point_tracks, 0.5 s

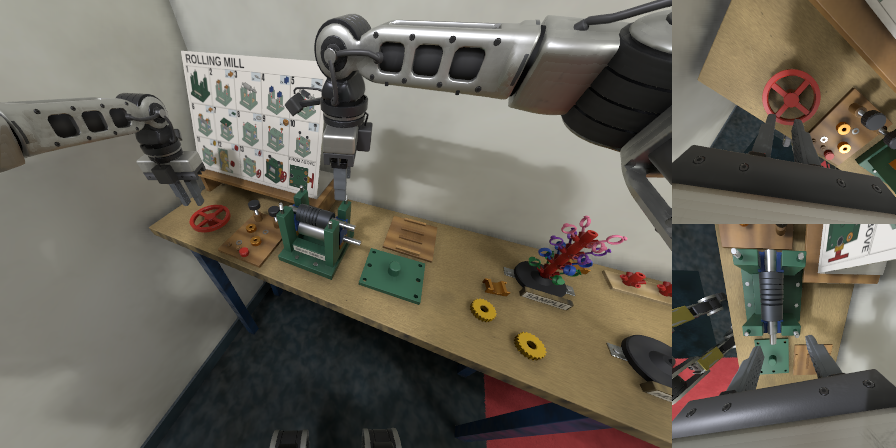R 14 -81 437, 1 67 74, 16 -73 66, 59. L -363 -61 566, 1 72 69, 100 -1 0, 24. Base. Camera 1292, 0 -72 -70
0: (342.9, 119.0, 0.348)
1: (339.0, 194.7, 0.410)
2: (344.7, 169.9, 0.463)
10: (166.4, 154.9, 0.483)
11: (200.1, 199.0, 0.566)
12: (182.8, 199.1, 0.566)
base: (0.000, 0.000, 0.000)

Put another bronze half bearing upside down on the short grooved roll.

0: (436.7, 125.5, 0.334)
1: (424.0, 200.5, 0.404)
2: (409.0, 172.6, 0.453)
10: (166.5, 154.7, 0.483)
11: (200.2, 198.9, 0.566)
12: (182.8, 199.0, 0.566)
